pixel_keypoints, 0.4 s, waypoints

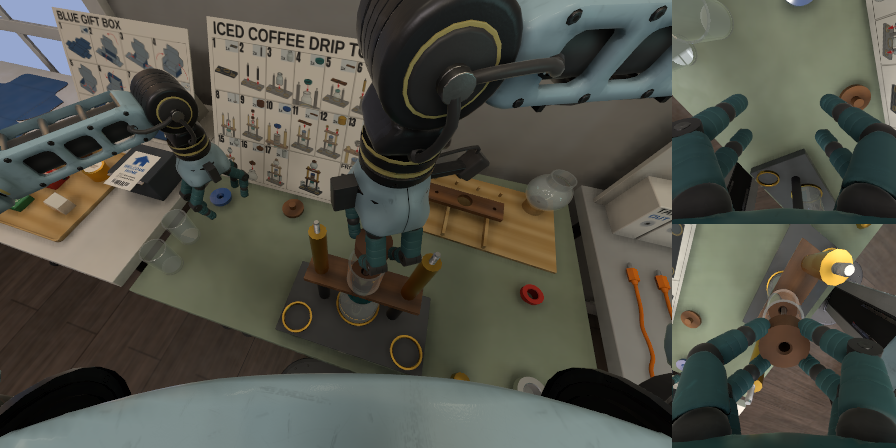R 47 21 327, 0 53 85, 26 82 -51, 23, tips 20 -19 130, 19 20 131, -19 21 130, -19 -20 130. L -239 -55 558, 0 53 85, 71 -60 37, 62, tips 19 39 131, 19 -39 131, -19 -39 131, -19 39 131. Base. Head 0 58. Camera 1336, 0 -53 -85

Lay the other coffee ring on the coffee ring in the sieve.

R551433531531515509539542534t499510496i502484495m502483494r502517494 L362397500404443502369477498i500500500m500500500r500500500 B500500500 E499499
